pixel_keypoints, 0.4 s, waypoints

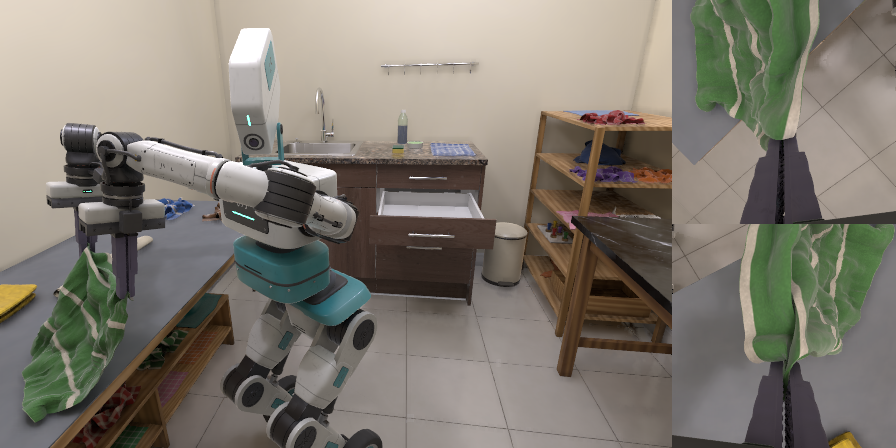R -559 71 904, -10 97 24, -70 10 -71, 4. L -393 123 750, -10 97 23, 70 -10 71, 3. Base. Camera 1351, -2 -94 -35

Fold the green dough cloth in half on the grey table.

R245439482252517480243519485 L284470480291565478281567483 B500500500
